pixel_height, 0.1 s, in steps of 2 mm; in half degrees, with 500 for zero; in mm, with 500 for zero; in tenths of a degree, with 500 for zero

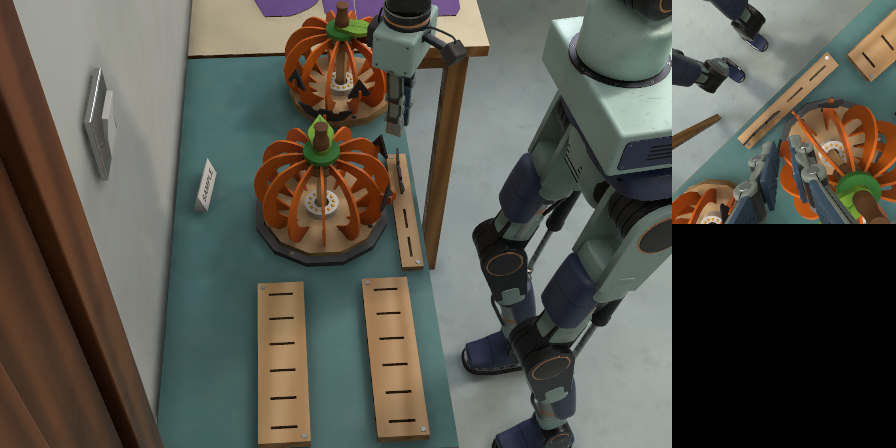R 101 855 938, 0 100 1, -42 1 -91, 15. Base. Camera 1848, 1 76 65, 100 -1 0

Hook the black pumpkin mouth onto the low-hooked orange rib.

R400113492500537501500 B500500500
